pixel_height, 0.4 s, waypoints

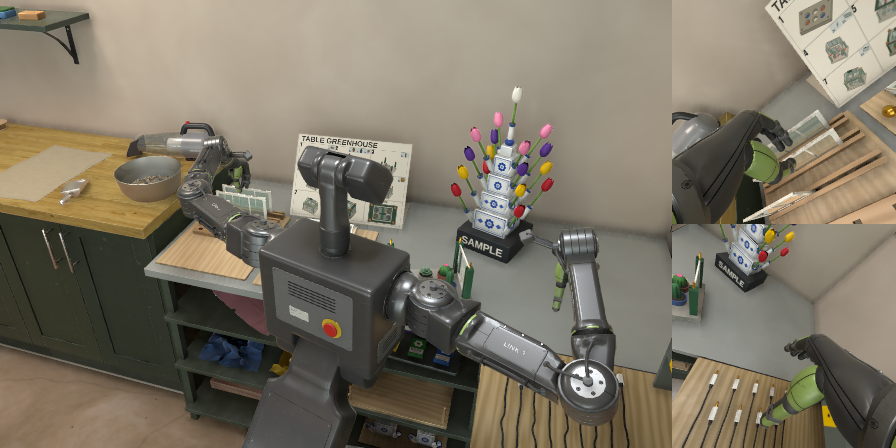R 511 810 997, 0 100 0, 54 0 84, 96, tips 15 -12 123, 21 106 124, 4 106 125, -13 107 122, -28 104 102. L -339 916 1723, 1 100 0, -33 0 -94, 17, tips 15 -31 124, 24 -63 125, 6 -63 125, -10 -40 66, -22 -39 60. Base. Camera 1065, -1 53 85, 100 1 0

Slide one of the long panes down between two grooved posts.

R562291255500500500500 L238188138500497501501t500500500i500499500m500500500r500500499l500500500 B500500500
